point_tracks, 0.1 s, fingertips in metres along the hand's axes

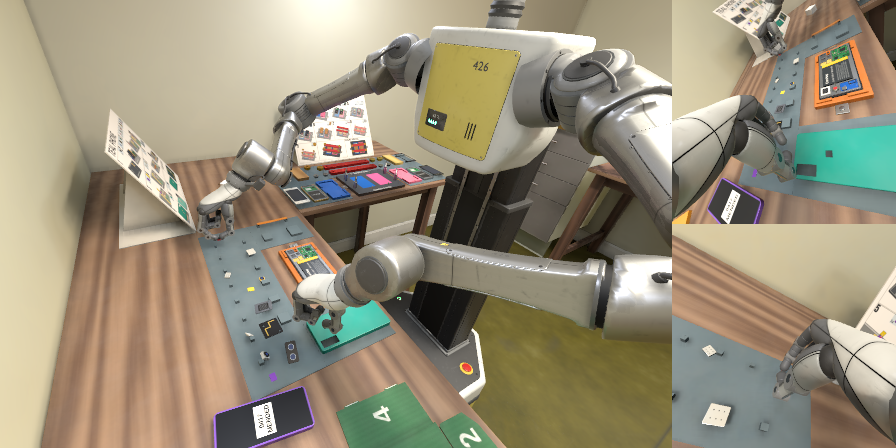R -311 37 817, -4 91 42, -92 13 -38, 0, tips 18 43 123, 19 61 124, 7 47 75, -11 44 66. L -31 188 584, -8 84 54, 86 33 -39, 2, tips 17 -37 122, 19 -65 124, 7 -47 80, -11 -44 71. Base. Camera 528, 7 -84 -54
0: (212.7, 194.2, 0.766)
1: (222.2, 236.3, 0.820)
2: (214.2, 237.4, 0.813)
3 thumb: (0.018, 0.043, 0.123)
4 index: (0.019, 0.061, 0.124)
5 middle: (0.007, 0.047, 0.075)
6 ring: (-0.011, 0.044, 0.066)
10: (321.9, 274.8, 0.519)
11: (323.6, 324.6, 0.580)
12: (313.7, 319.2, 0.588)
13 thumb: (0.017, -0.037, 0.122)
14 index: (0.019, -0.065, 0.124)
15 middle: (0.007, -0.047, 0.080)
16 ring: (-0.011, -0.044, 0.071)
base: (0.000, 0.000, 0.000)

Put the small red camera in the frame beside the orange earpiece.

0: (229.0, 195.3, 0.762)
1: (237.6, 237.5, 0.816)
2: (229.7, 238.6, 0.808)
3 thumb: (0.019, 0.046, 0.122)
4 index: (0.020, 0.057, 0.122)
5 middle: (0.007, 0.047, 0.074)
6 ring: (-0.011, 0.044, 0.067)
10: (322.0, 274.9, 0.519)
11: (323.6, 324.6, 0.580)
12: (313.8, 319.3, 0.588)
13 thumb: (0.018, -0.037, 0.122)
